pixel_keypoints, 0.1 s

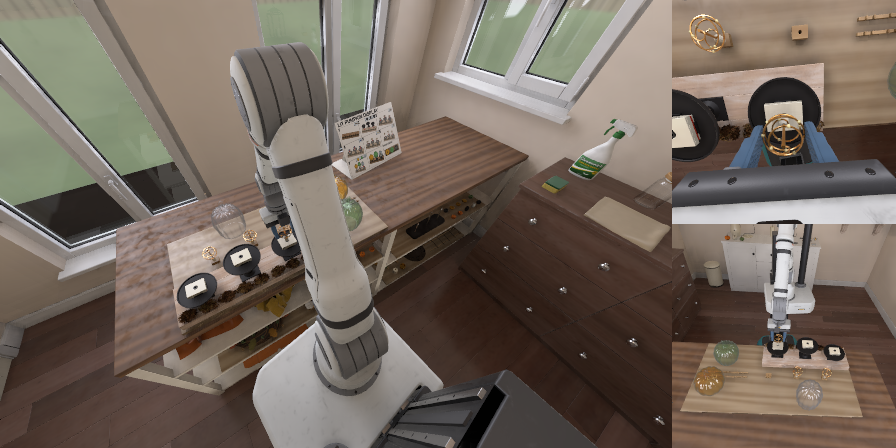R -179 27 795, 0 65 76, 85 -40 34, 51. Base. Head -40 49. Camera 791, 0 -65 -76

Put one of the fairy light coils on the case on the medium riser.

R442474500438517498458503502 B500500500
